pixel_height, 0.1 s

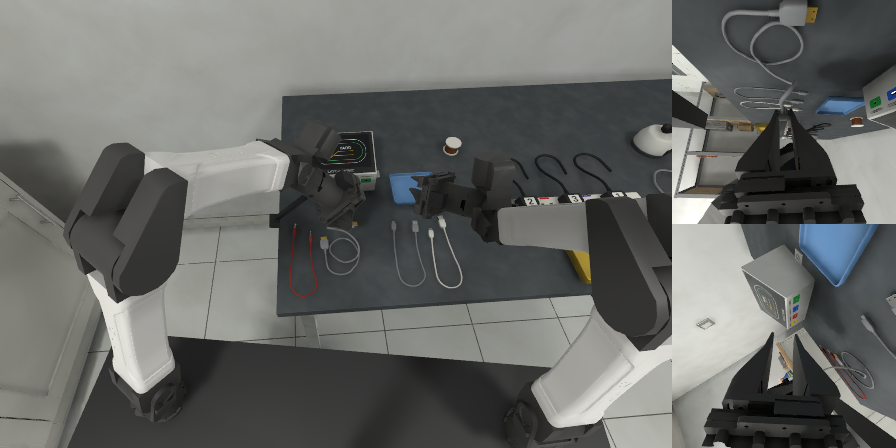R 179 570 483, -72 37 59, -8 80 -60, 24. L 21 596 391, 67 74 5, -18 10 98, 14. Camera 693, 0 84 55, 100 0 0

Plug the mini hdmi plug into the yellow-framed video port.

R423181115483515501500 L340222089500477503490
